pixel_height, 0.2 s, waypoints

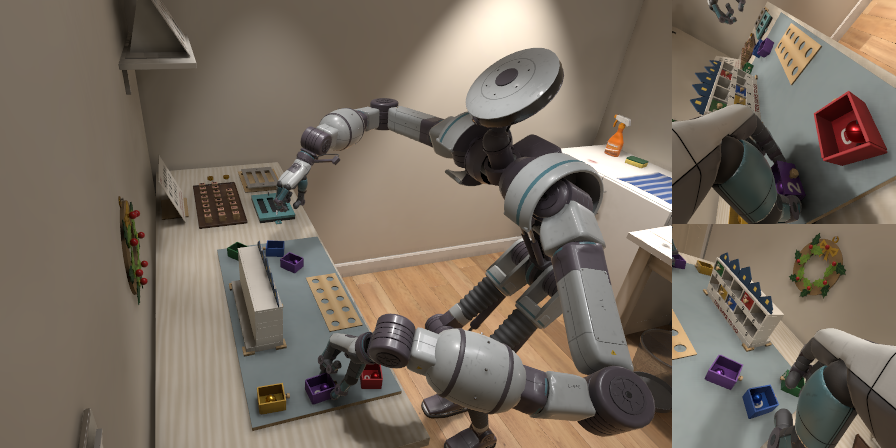R -120 757 1374, -9 99 -11, -65 -14 -74, 18, tips 24 32 133, 25 85 135, 9 55 92. L 30 869 750, -38 91 -18, 43 0 -90, 25, tips 22 -26 153, 22 -89 155, 9 -53 89. Base. Camera 909, 3 51 86, 100 -5 0

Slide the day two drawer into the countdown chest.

R288209152500500500499t500500500i501500499m500500500 L329380042500500500485t501482497i503519496m500500497 B500500500
